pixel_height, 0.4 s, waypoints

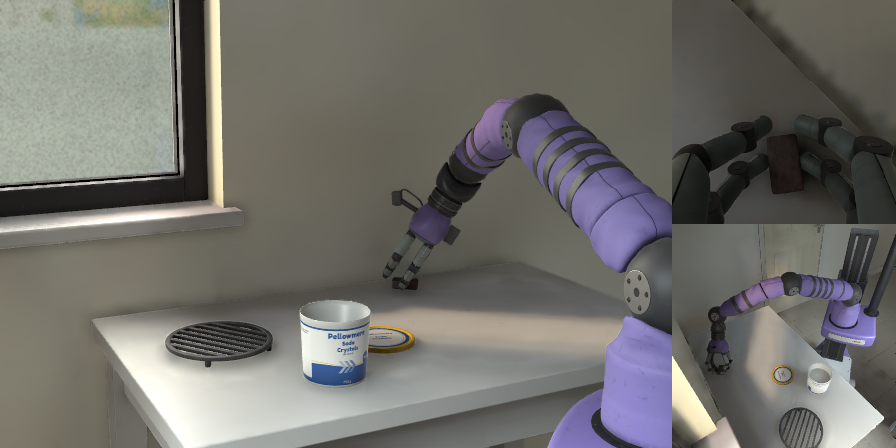R 120 472 1661, -49 86 12, 24 0 97, 17, tips 18 -17 146, 18 16 146, -18 21 147, -18 -21 147. Camera 501, 0 22 98, 100 -1 0

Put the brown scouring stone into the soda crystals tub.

R398260053500500500502t500499501i500501501m500494499r500506498
